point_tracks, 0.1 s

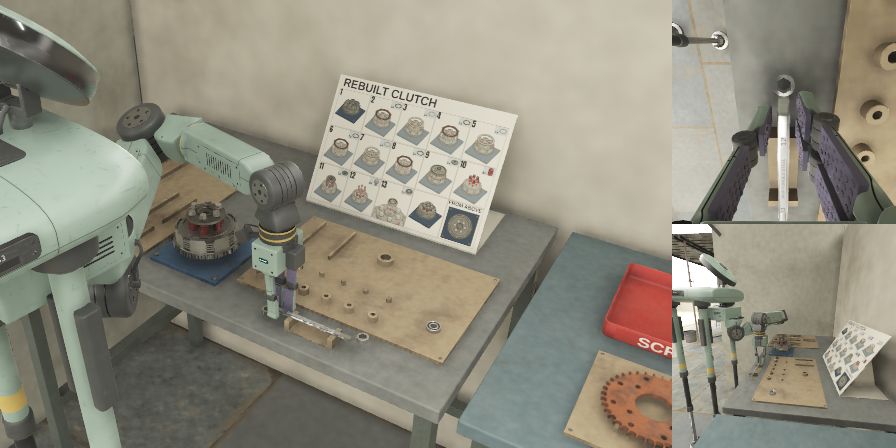R -104 145 1320, -3 85 53, 51 -44 74, 22. Base. Camera 856, 3 -85 -53
0: (276.9, 248.2, 1.256)
1: (271.1, 309.2, 1.305)
2: (284.2, 297.1, 1.335)
base: (0.000, 0.000, 0.000)

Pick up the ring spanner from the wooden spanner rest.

0: (276.9, 249.0, 1.257)
1: (271.1, 309.9, 1.306)
2: (284.2, 297.8, 1.336)
